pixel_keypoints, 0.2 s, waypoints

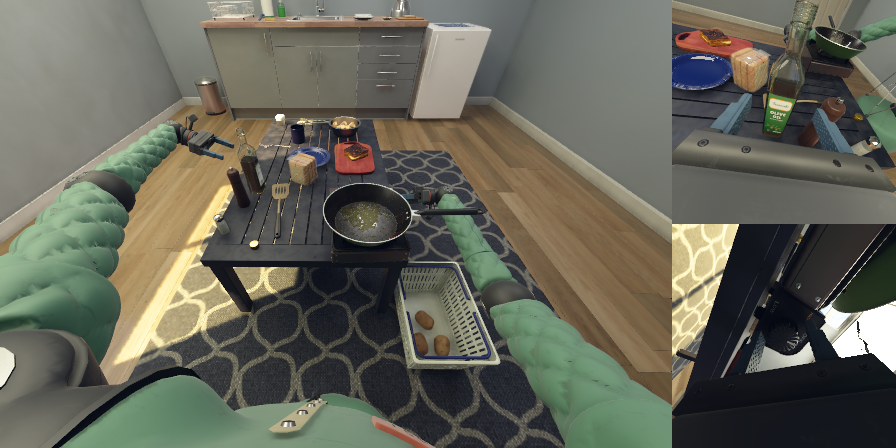R 250 -108 960, -100 3 -3, 3 1 -100, 57. L -455 -302 946, 94 31 15, -13 71 -69, 86. Camera 655, 0 -70 -71

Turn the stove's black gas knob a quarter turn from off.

R586459500 L360374500
